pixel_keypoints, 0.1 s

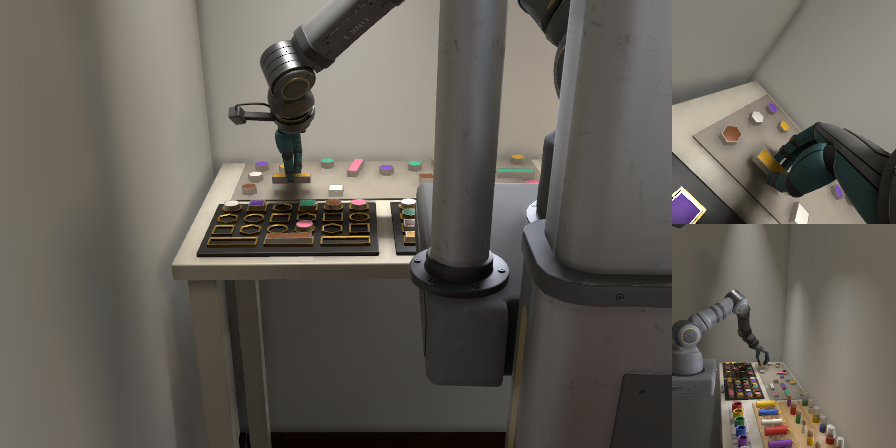R -73 -83 1117, 2 91 42, 2 -42 91, 12, tips 13 27 104, 18 52 105, 3 52 105. Base. Camera 430, -2 -91 -42

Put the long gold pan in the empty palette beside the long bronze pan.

R436310457441426463442420454t501511496i499494498m500495498 B500500500
